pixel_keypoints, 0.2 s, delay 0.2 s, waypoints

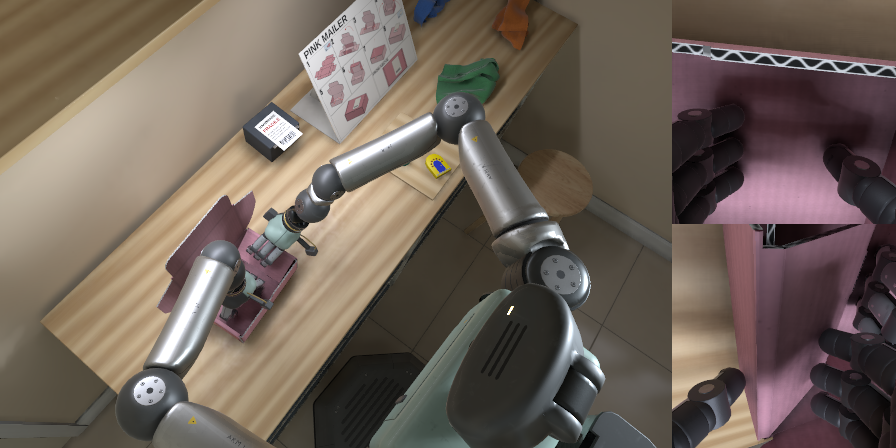R -182 56 1182, -56 41 71, -35 66 -66, 41, tips 0 -34 145, 23 30 147, 0 24 146, -23 24 146. L -234 191 1171, -5 40 92, -52 77 -36, 51, tips 0 35 145, 23 -33 146, 0 -34 146, -23 -33 146. Base. Camera 1999, 5 -40 -91

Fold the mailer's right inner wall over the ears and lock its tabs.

R442526503430522509419546524t500504499i500495499m500497500r500497500 L400595507400628509413600504t500496500i500500500m500501500r500500500 B500500500
